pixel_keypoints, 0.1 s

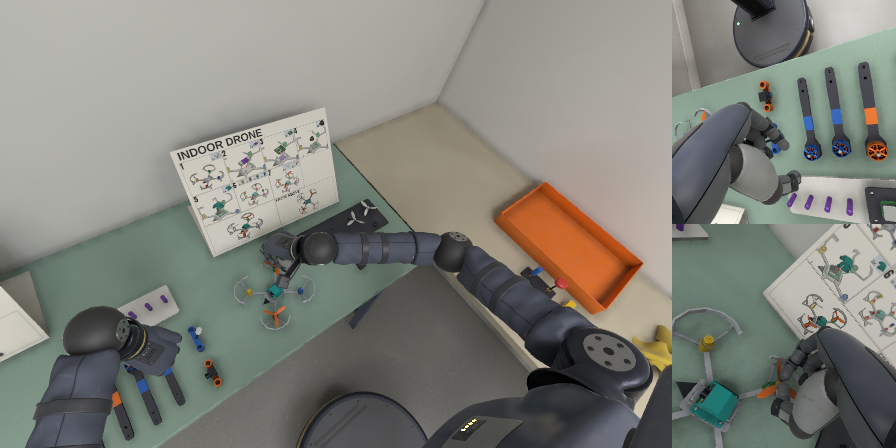R -164 108 883, -19 53 82, -80 -57 18, 0, tips 17 36 106, 19 53 108, 6 45 63, -10 42 56, -22 42 51. L -373 246 642, -56 10 82, -68 -63 -39, 16, tips 15 -25 124, 15 -69 126, 7 -43 74, -10 -40 66, -21 -39 59. Base. Camera 845, 16 -54 -83

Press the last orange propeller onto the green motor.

R441527502443563501435553503t501505497i501495497m500500500r500500500l500500500 L317708500303679502318690498t500500500i500500500m500500500r500500500l500500500 B500500500
